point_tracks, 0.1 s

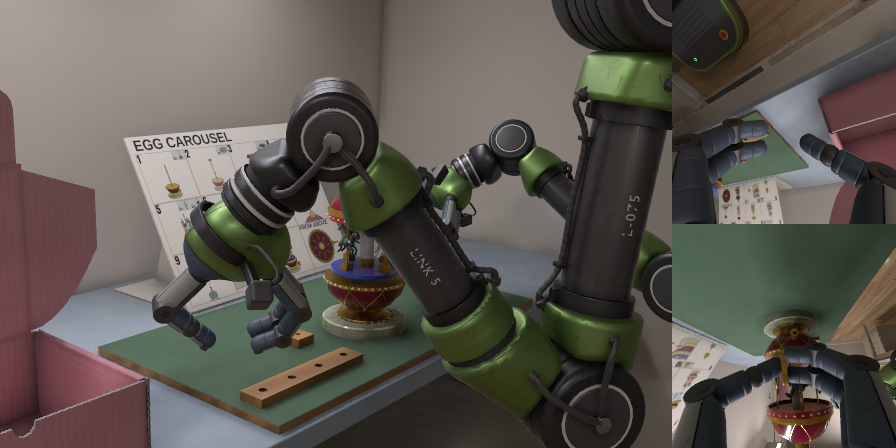R 120 31 1263, -54 75 -38, 72 17 -67, 0, tips 0 -9 128, 12 8 130, -12 8 130. L -97 113 744, -12 84 53, -96 3 -27, 30, tips 0 24 130, 12 -23 130, -12 -23 131. Base. Camera 422, 3 -97 -22
0: (447.0, 187.2, 1.309)
1: (405.5, 241.5, 1.270)
2: (415.4, 243.9, 1.256)
3: (0.000, -0.009, 0.128)
4: (0.012, 0.008, 0.130)
5: (-0.012, 0.008, 0.130)
10: (237.4, 237.0, 0.681)
11: (203.7, 345.8, 0.737)
12: (257.5, 341.8, 0.751)
13: (0.000, 0.024, 0.130)
14: (0.012, -0.023, 0.130)
15: (-0.012, -0.023, 0.131)
base: (0.000, 0.000, 0.000)

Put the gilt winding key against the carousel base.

0: (458.9, 210.0, 1.307)
1: (415.3, 260.5, 1.261)
2: (425.3, 263.1, 1.248)
3: (0.000, 0.001, 0.123)
4: (0.012, 0.000, 0.125)
5: (-0.012, -0.001, 0.125)
10: (237.4, 236.9, 0.681)
11: (203.8, 345.7, 0.738)
12: (257.5, 341.7, 0.751)
